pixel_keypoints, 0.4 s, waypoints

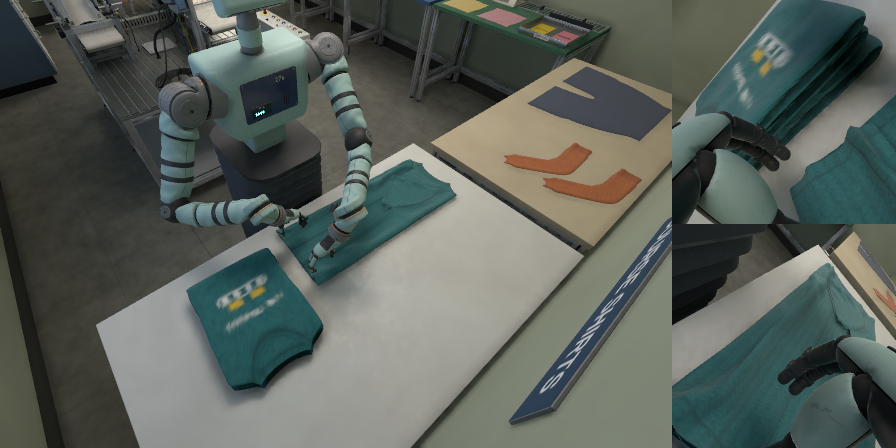R -145 16 1089, -1 62 78, 78 -49 39, 61, tips 13 2 105, 18 76 105, 3 76 105. L -41 115 1010, -1 62 78, 78 -49 39, 61, tips 13 -2 104, 18 -76 106, 3 -76 105. Base. Camera 928, 0 -62 -78

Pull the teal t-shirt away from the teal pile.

R455481542448525537469505539t500499500i500500500m500500500 L484528549494551544474571544t500500500i500500500m500500500 B500500500
